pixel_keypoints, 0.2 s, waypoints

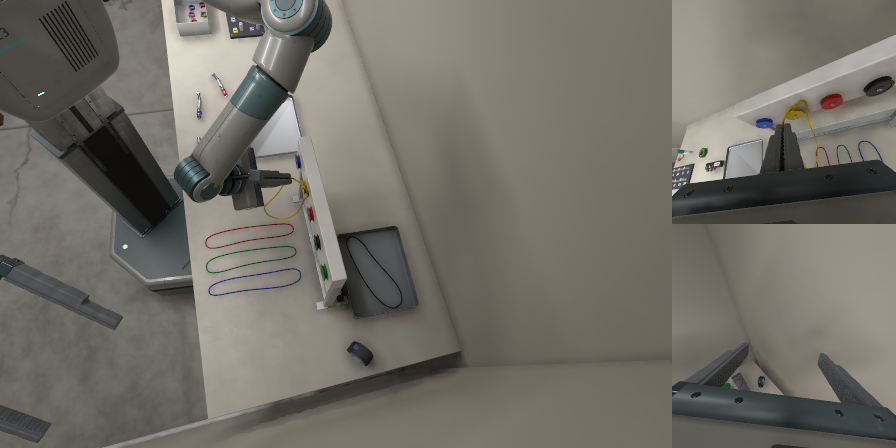R -299 169 425, 79 53 30, -52 85 -13, 128. L -126 -110 923, 51 -10 86, 18 98 0, 3. Base. Camera 1949, 11 -37 -92

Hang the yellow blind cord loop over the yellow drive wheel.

R133649501277634501198808500 L425424526458434523456416523 B500500500
